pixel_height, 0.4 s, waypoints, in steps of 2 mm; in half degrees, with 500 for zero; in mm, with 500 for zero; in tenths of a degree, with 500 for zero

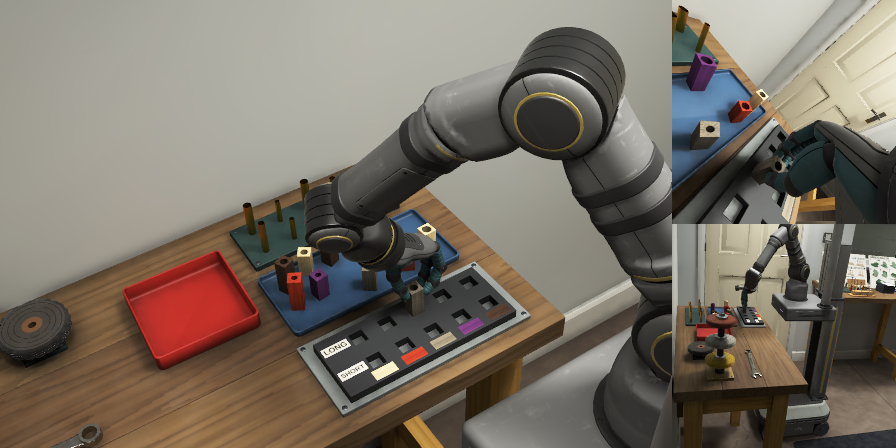R 38 790 748, 4 100 -2, 86 -2 51, 15, tips 13 24 104, 20 52 105, 6 51 105. Base. Camera 1673, -6 67 74, 100 8 0

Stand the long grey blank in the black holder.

R415285444500500500506t500497500i500504500m500503500 B500500500
